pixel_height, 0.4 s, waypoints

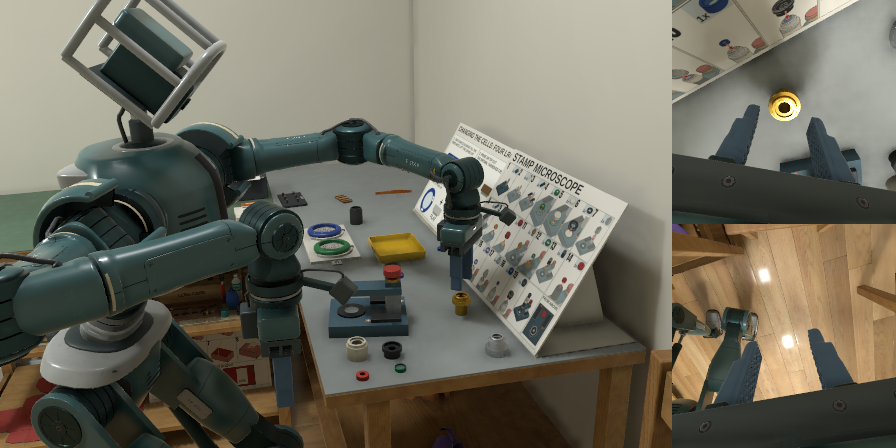R -92 467 716, -1 100 -1, 12 -1 -99, 47. L 217 541 1168, 0 100 -1, -49 -1 -87, 48. Base. Camera 616, -2 33 94, 100 5 0

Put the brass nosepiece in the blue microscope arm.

R283383149 L460293041500500500500 B500500500
